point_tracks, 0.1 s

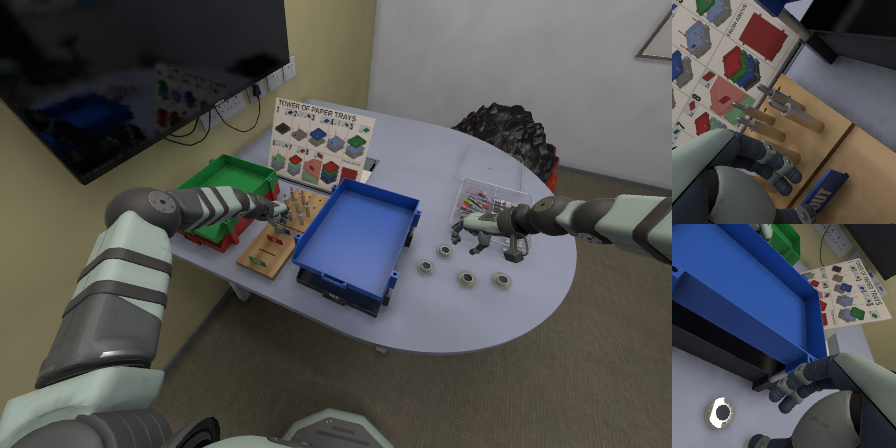R 315 51 630, 0 67 74, -61 -59 53, 29, tips 13 18 104, 20 60 106, 6 60 105, -9 34 55. L -185 0 865, -8 62 78, -43 69 -59, 18, tips 13 -24 104, 20 -54 105, 5 -54 105, -8 -34 55. Base. Camera 708, 0 -66 -75
0: (485.4, 209.3, 0.541)
1: (473.2, 250.7, 0.617)
2: (455.5, 237.8, 0.643)
3: (0.013, 0.018, 0.104)
4: (0.020, 0.060, 0.106)
5: (0.006, 0.060, 0.105)
6: (-0.009, 0.034, 0.055)
10: (276.0, 198.1, 0.771)
11: (276.4, 227.0, 0.854)
12: (282.6, 219.2, 0.876)
13: (0.013, -0.024, 0.104)
14: (0.020, -0.054, 0.105)
15: (0.005, -0.054, 0.105)
16: (-0.008, -0.034, 0.055)
base: (0.000, 0.000, 0.000)

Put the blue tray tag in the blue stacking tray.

0: (485.3, 209.1, 0.541)
1: (473.1, 250.5, 0.617)
2: (455.4, 237.7, 0.643)
3: (0.013, 0.019, 0.105)
4: (0.020, 0.061, 0.106)
10: (277.0, 200.8, 0.780)
11: (277.8, 228.4, 0.864)
12: (283.0, 222.0, 0.883)
13: (0.013, -0.027, 0.104)
14: (0.020, -0.049, 0.105)
15: (0.005, -0.049, 0.105)
16: (-0.008, -0.034, 0.054)
